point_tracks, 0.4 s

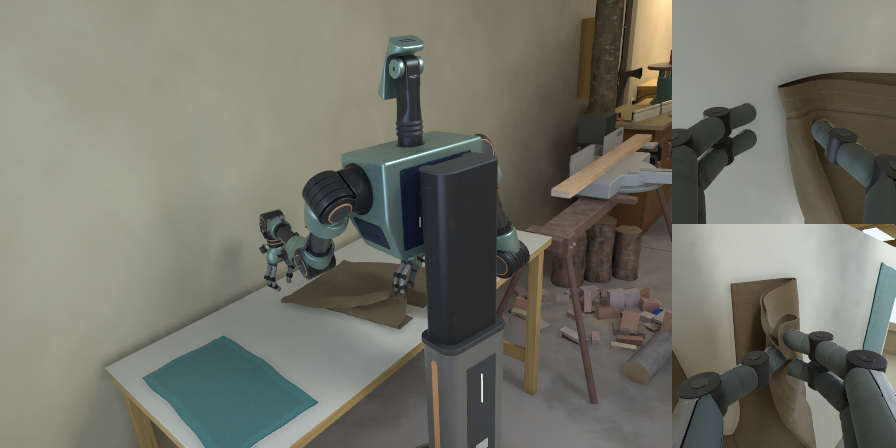R 213 218 1617, -39 89 -23, -53 -42 -73, 0, tips 0 -6 142, 12 7 145, -12 7 144. L -190 208 1753, 10 93 35, 65 -33 69, 43, tips 0 31 145, 12 -29 146, -12 -29 146. Base. Camera 876, -10 -93 -35
0: (412.9, 256.5, 1.645)
1: (401.4, 290.7, 1.624)
2: (398.7, 288.7, 1.610)
3: (0.000, -0.006, 0.142)
4: (0.012, 0.007, 0.145)
5: (-0.012, 0.007, 0.144)
10: (276.4, 251.0, 1.710)
11: (287.7, 278.1, 1.774)
12: (274.9, 285.5, 1.731)
13: (0.000, 0.031, 0.145)
14: (0.012, -0.029, 0.146)
15: (-0.012, -0.029, 0.146)
base: (0.000, 0.000, 0.000)

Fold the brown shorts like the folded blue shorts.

3: (0.000, 0.018, 0.127)
4: (0.012, -0.014, 0.134)
5: (-0.012, -0.011, 0.135)
10: (277.6, 251.6, 1.715)
11: (289.0, 278.6, 1.779)
12: (276.0, 286.1, 1.735)
14: (0.012, -0.030, 0.146)
15: (-0.012, -0.030, 0.146)
